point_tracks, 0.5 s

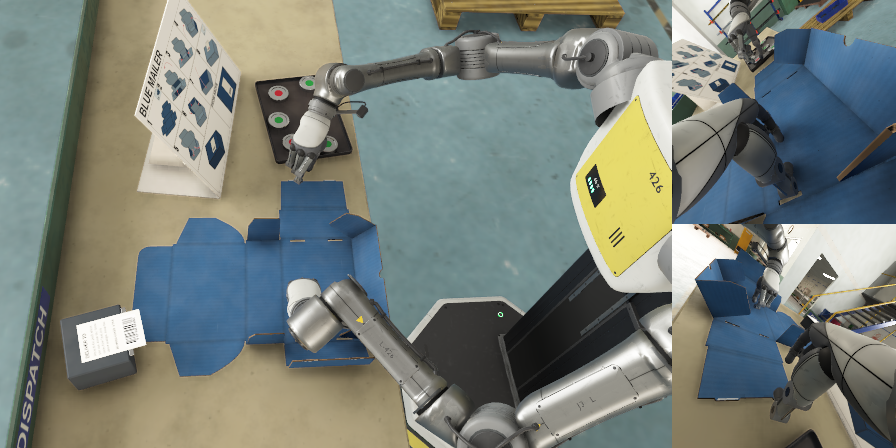R -75 -113 1369, -24 74 63, -35 54 -77, 27, tips 15 20 122, 17 81 123, 7 47 80, -11 44 71. L -62 191 1227, -12 54 84, 14 84 -52, 22, tips 15 -22 119, 18 -72 120, 7 -47 79, -11 -44 70. Base. Camera 1141, 11 -53 -84
0: (314.3, 132.8, 1.293)
1: (307.1, 170.4, 1.387)
2: (299.3, 180.0, 1.351)
3: (0.015, 0.020, 0.122)
4: (0.017, 0.081, 0.123)
5: (0.007, 0.047, 0.080)
6: (-0.011, 0.044, 0.071)
10: (310.4, 288.1, 1.126)
11: (306.9, 322.1, 1.216)
12: (304.5, 304.0, 1.238)
13: (0.015, -0.022, 0.119)
14: (0.018, -0.072, 0.120)
15: (0.007, -0.047, 0.079)
16: (-0.011, -0.044, 0.070)
base: (0.000, 0.000, 0.000)

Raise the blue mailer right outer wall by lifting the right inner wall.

0: (315.5, 142.3, 1.323)
1: (308.7, 178.5, 1.417)
2: (300.8, 188.0, 1.381)
3: (0.014, 0.020, 0.122)
4: (0.017, 0.080, 0.123)
5: (0.007, 0.047, 0.081)
10: (310.1, 291.7, 1.139)
11: (306.9, 325.7, 1.228)
12: (304.4, 305.9, 1.251)
13: (0.015, -0.023, 0.122)
14: (0.016, -0.080, 0.124)
